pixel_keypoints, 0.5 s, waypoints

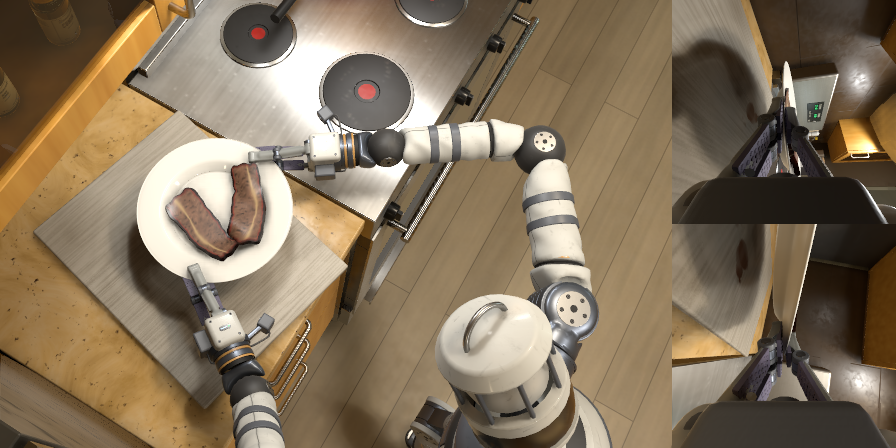R -139 -118 1385, -100 8 1, -2 -20 -98, 2. L -235 86 1302, -45 -81 38, 15 -49 -86, 2. Camera 1375, 5 -36 -93

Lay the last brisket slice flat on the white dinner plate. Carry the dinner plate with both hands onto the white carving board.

R474436515410454510409451514 L392725514357635513357640509
